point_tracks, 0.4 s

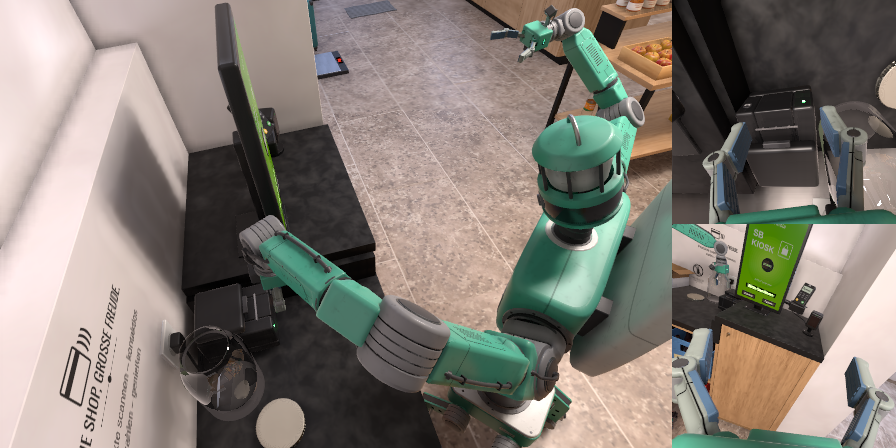R 500 -525 1149, -92 37 -13, -37 -74 55, 116. L -140 160 914, -2 60 80, 27 77 -58, 70. Base. Camera 965, -9 -67 -73
0: (538.0, 33.9, 1.164)
1: (517.9, 57.8, 1.112)
2: (489.8, 35.3, 1.187)
10: (269.9, 264.6, 0.818)
11: (279.6, 308.1, 0.887)
12: (272.5, 274.8, 0.940)
base: (0.000, 0.000, 0.000)

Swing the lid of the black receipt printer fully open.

0: (537.9, 33.9, 1.165)
1: (517.9, 57.9, 1.112)
2: (489.8, 35.3, 1.187)
10: (259.3, 261.6, 0.861)
11: (254.4, 309.2, 0.910)
12: (251.2, 278.4, 0.970)
